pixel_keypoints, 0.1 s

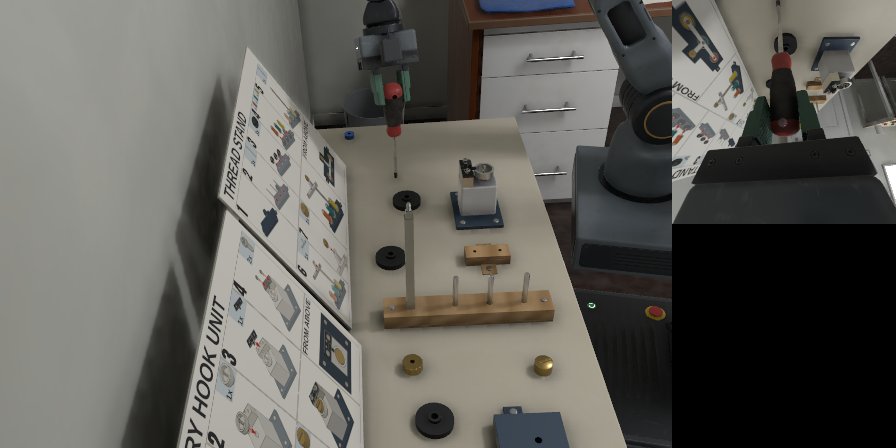R 95 -218 1243, 14 97 22, 98 -17 11, 32. Base. Camera 807, -8 -77 -63

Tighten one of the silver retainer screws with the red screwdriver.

R547205486540315502567308501 B500500500
